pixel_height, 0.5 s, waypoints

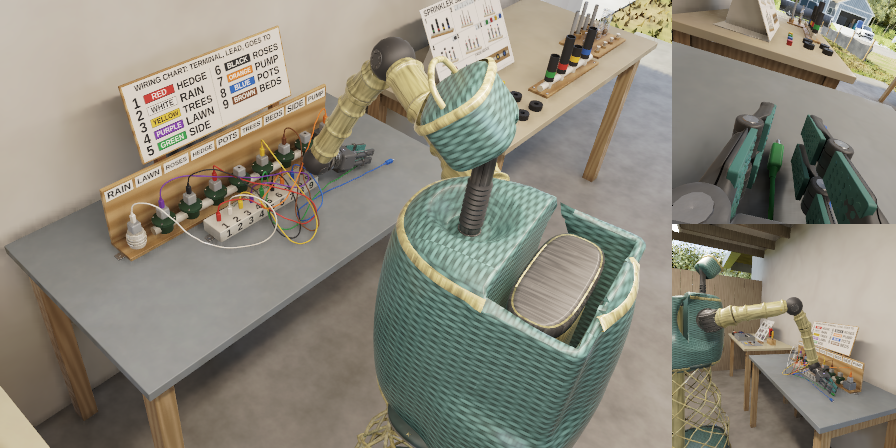R 157 1314 1893, 68 31 66, 70 0 -72, 28. Base. Camera 1355, 3 65 76, 100 -5 0

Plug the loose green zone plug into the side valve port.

R363155031500500500500 B500500500
